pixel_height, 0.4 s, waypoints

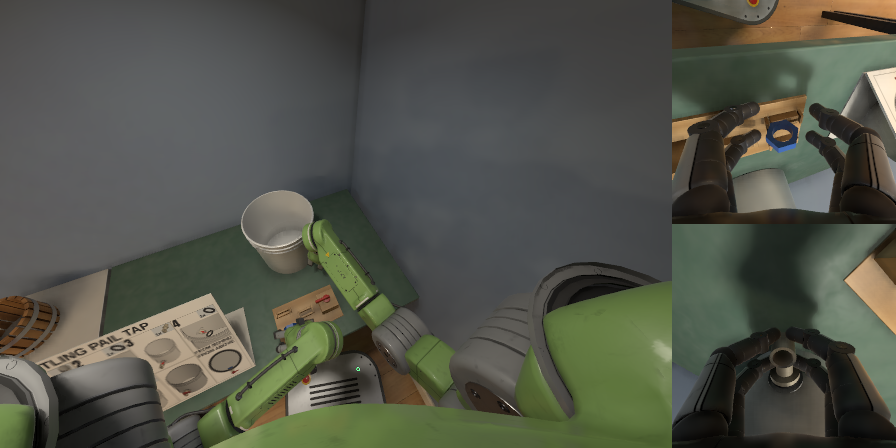R -54 751 383, -3 97 24, -44 21 -88, 5, tips 18 -11 145, 18 10 145, -18 15 145, -18 -16 145. L -137 777 127, -42 88 20, -86 -32 -39, 55, tips 18 35 147, 18 -35 147, -18 -36 147, -18 35 147. Base. Camera 815, 0 81 58, 100 0 0

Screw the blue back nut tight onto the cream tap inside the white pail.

R321256064500500500495t500503499i501495498m501481492r502519491 L291333038500500500481t500493499i500507499m500507499r500493499 B500500500
